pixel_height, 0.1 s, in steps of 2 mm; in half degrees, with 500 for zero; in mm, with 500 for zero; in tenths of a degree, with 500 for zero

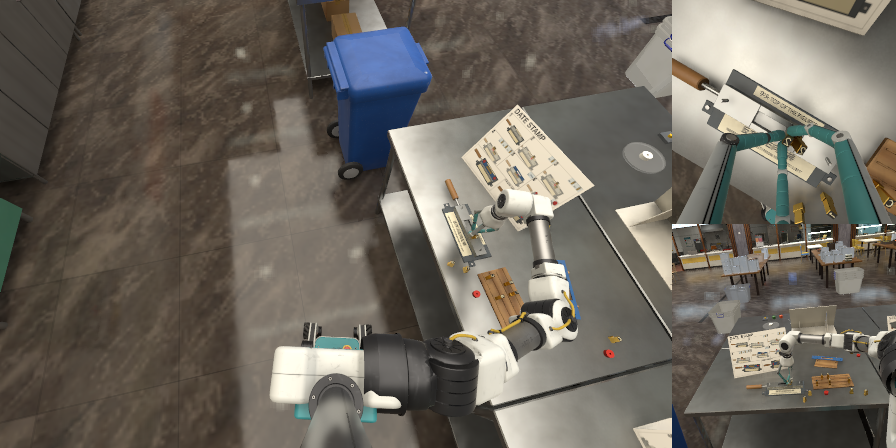R 553 1098 482, 2 99 11, 21 11 -97, 8, tips 0 -4 199, 12 5 199, -13 4 199. Base. Camera 1998, -1 91 42, 100 1 0

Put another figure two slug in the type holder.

R473230449500500500503t500499500i501501500m500501500 B500500500
